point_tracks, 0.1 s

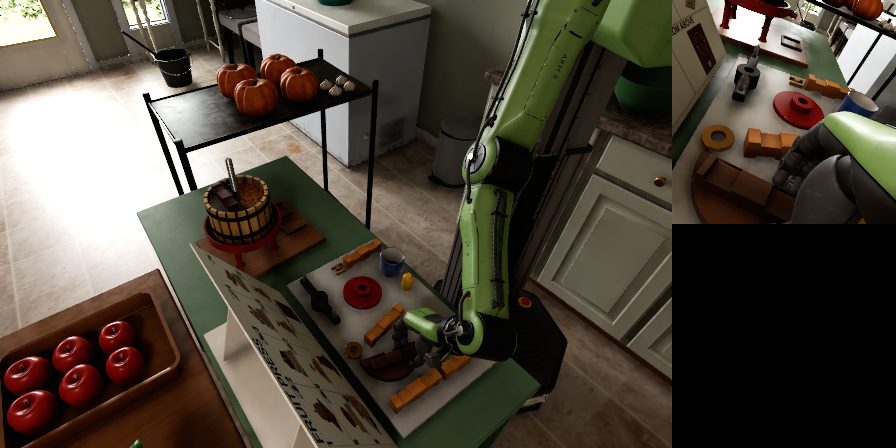R 142 255 793, -18 76 62, -35 -64 68, 33, tips 15 23 124, 23 71 125, 6 71 126, -10 40 66. Base. Camera 771, -2 -73 -68
0: (425.6, 313.3, 0.719)
1: (412.6, 362.5, 0.775)
2: (400.0, 339.6, 0.811)
3: (0.015, 0.023, 0.124)
4: (0.023, 0.071, 0.125)
5: (0.006, 0.071, 0.126)
6: (-0.010, 0.040, 0.066)
base: (0.000, 0.000, 0.000)

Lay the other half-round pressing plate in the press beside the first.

0: (425.7, 313.3, 0.718)
1: (411.9, 361.0, 0.777)
2: (400.7, 340.8, 0.809)
3: (0.015, 0.028, 0.124)
4: (0.023, 0.066, 0.125)
5: (0.006, 0.065, 0.126)
6: (-0.010, 0.041, 0.065)
